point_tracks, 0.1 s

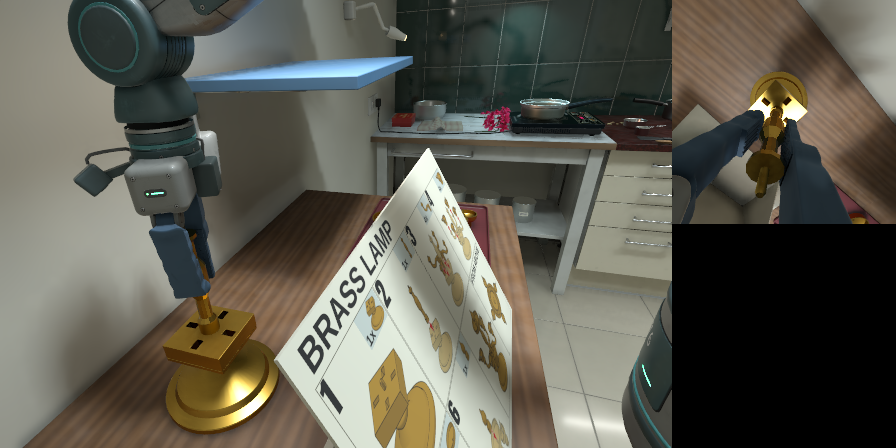R -164 57 430, 5 89 45, -15 -44 89, 26. Base. Camera 412, -5 -89 -45
0: (172.4, 175.5, 0.375)
1: (193.6, 282.3, 0.409)
2: (201.0, 260.8, 0.450)
base: (0.000, 0.000, 0.000)

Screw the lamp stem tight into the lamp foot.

0: (172.7, 174.9, 0.376)
1: (193.0, 284.9, 0.404)
2: (202.0, 257.4, 0.456)
